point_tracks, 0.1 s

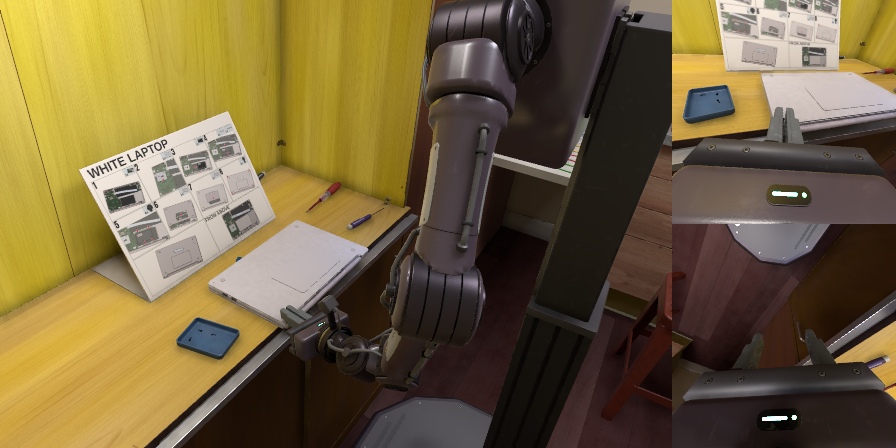R 273 16 1277, -8 74 67, -98 6 -18, 60. L -93 177 1024, -65 -25 72, 75 -32 57, 4. Base. Camera 1501, 5 -84 -54
0: (457.2, 191.6, 1.197)
1: (461.1, 228.6, 1.285)
2: (430.3, 230.5, 1.270)
10: (326.9, 337.2, 0.938)
11: (292.8, 310.0, 1.031)
12: (283.2, 315.1, 1.017)
base: (0.000, 0.000, 0.000)

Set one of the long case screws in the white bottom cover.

0: (457.2, 191.6, 1.197)
1: (461.0, 228.6, 1.285)
2: (430.3, 230.5, 1.270)
10: (327.4, 338.2, 0.938)
11: (293.8, 310.7, 1.031)
12: (283.2, 316.2, 1.016)
